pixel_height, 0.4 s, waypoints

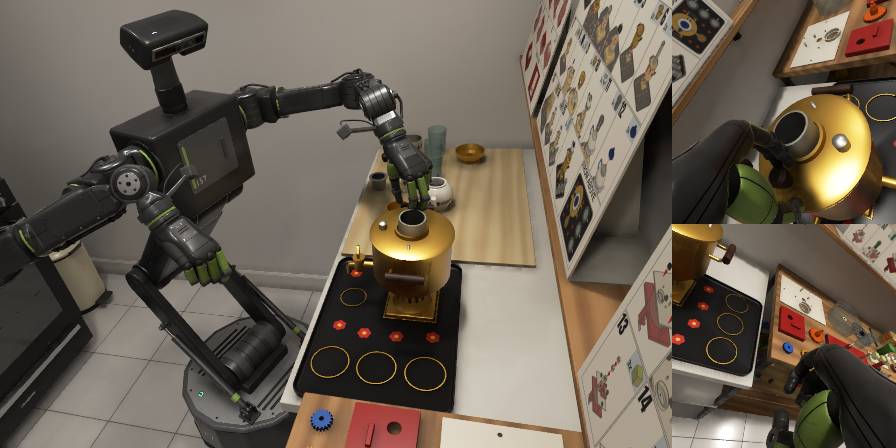R -301 570 690, 0 100 0, 83 0 -55, 8, tips 17 31 106, 18 64 108, 7 43 74, -10 41 66, -22 39 60. L 86 573 896, 0 100 -1, -53 0 85, 36, tips 15 -22 124, 23 -69 125, 7 -77 126, -10 -41 65, -21 -39 60. Base. Camera 827, -7 56 82, 99 12 0

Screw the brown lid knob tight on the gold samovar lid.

R211280257500500500501t499500501i500500500m500500500r500500500l500500500 L406203249502499500499t500501500i504477500m499523492r500500499l500500501 B500500500
